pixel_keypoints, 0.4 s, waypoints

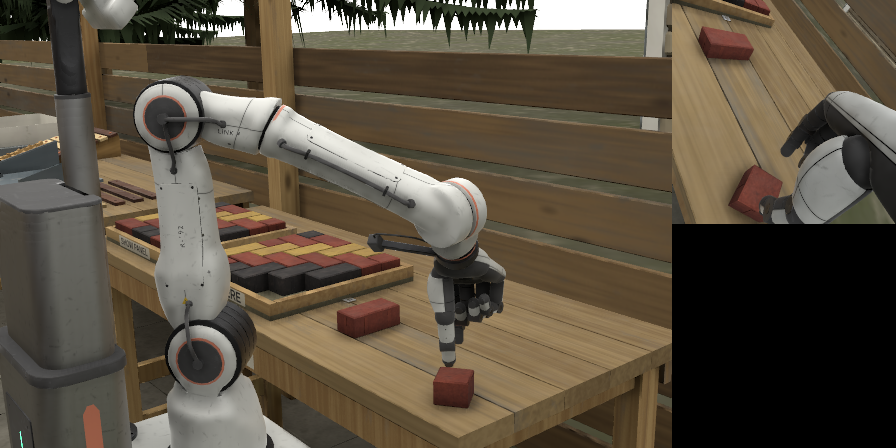R 192 194 1377, 5 96 27, 31 -27 91, 38, tips 21 25 177, 21 108 178, 9 62 106, -14 57 94, -30 56 85. Base. Camera 630, -3 -97 -25

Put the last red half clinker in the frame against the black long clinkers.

R616579495613693495620674492t501500500i500499500m499500500r500499501l501500500 B500500500
